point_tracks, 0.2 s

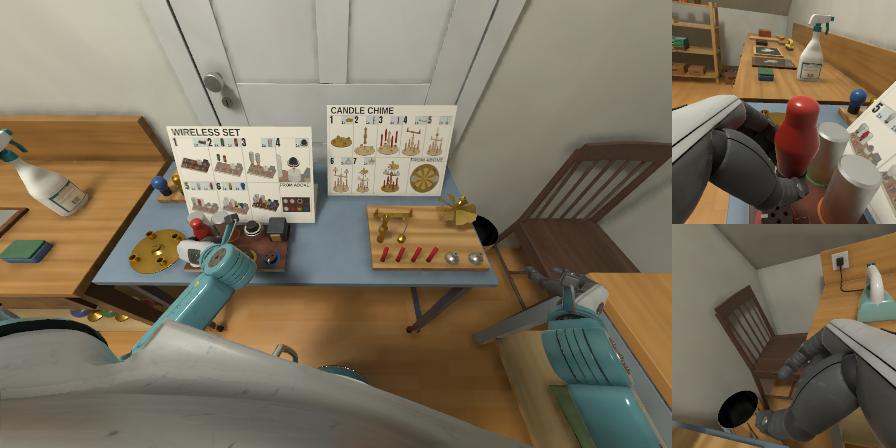R 442 100 485, 3 -34 94, 100 3 -2, 25, tips 15 19 124, 15 75 126, 6 44 74. L -334 41 602, -17 -19 97, 98 -11 15, 25, tips 15 -27 124, 21 -67 125, 4 -67 125. Base. Camera 626, 0 -60 -80
0: (605.7, 309.6, 0.373)
1: (533.4, 269.9, 0.486)
2: (555.2, 270.5, 0.485)
3: (0.015, 0.019, 0.124)
4: (0.015, 0.075, 0.126)
5: (0.006, 0.044, 0.074)
10: (187.0, 252.9, 0.486)
11: (216.7, 237.5, 0.606)
12: (198.4, 239.5, 0.599)
13: (0.015, -0.027, 0.124)
14: (0.021, -0.067, 0.125)
15: (0.004, -0.067, 0.125)
base: (0.000, 0.000, 0.000)

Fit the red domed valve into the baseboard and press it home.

0: (606.1, 309.7, 0.372)
1: (533.6, 269.9, 0.486)
2: (555.5, 270.5, 0.485)
4: (0.015, 0.075, 0.125)
10: (189.3, 256.4, 0.493)
11: (215.3, 240.8, 0.611)
12: (203.2, 242.2, 0.606)
13: (0.016, -0.049, 0.118)
14: (0.020, -0.053, 0.121)
15: (0.004, -0.059, 0.123)
